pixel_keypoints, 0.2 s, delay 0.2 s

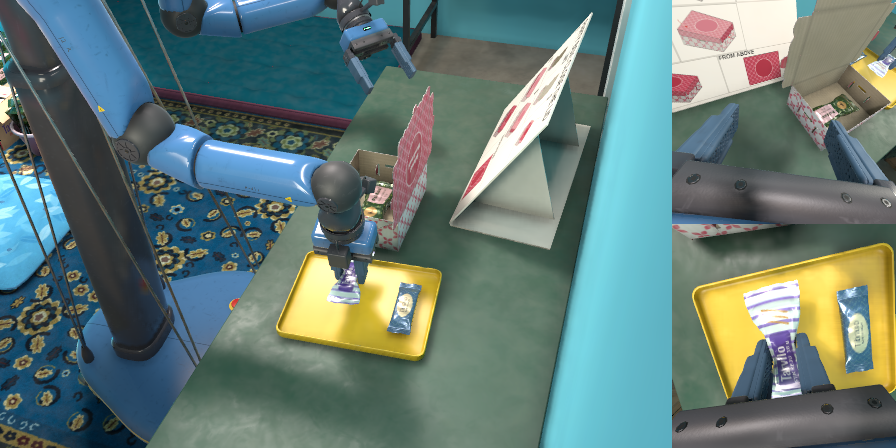R 25 80 1245, 11 60 79, 96 15 -25, 29. L 108 -295 1501, 47 86 -21, -85 38 -36, 94. Base. Camera 956, -5 -75 -66

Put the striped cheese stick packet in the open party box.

R493442515488505513513512514 L524211500 B500500500
